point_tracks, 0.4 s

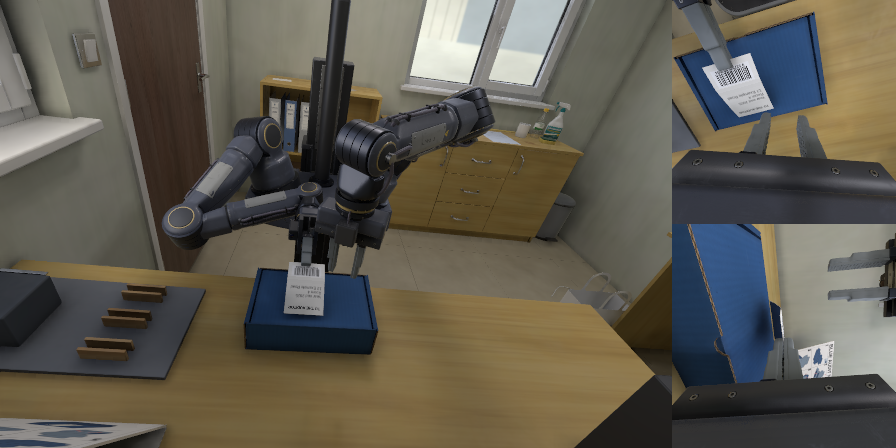R -64 82 680, 2 67 -74, 14 -74 -66, 0. L 14 78 575, -13 84 53, 94 27 -19, 32. Base. Camera 560, 12 -84 -53
0: (307.6, 223.8, 0.769)
1: (304.7, 264.5, 0.687)
2: (305.4, 258.3, 0.673)
10: (353.6, 208.8, 0.511)
11: (356.7, 270.1, 0.570)
12: (329.4, 261.6, 0.580)
base: (0.000, 0.000, 0.000)

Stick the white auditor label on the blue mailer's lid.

0: (306.8, 230.7, 0.788)
1: (303.8, 271.1, 0.705)
2: (304.5, 265.3, 0.692)
10: (317.1, 223.5, 0.523)
11: (323.9, 282.1, 0.581)
12: (297.8, 273.6, 0.591)
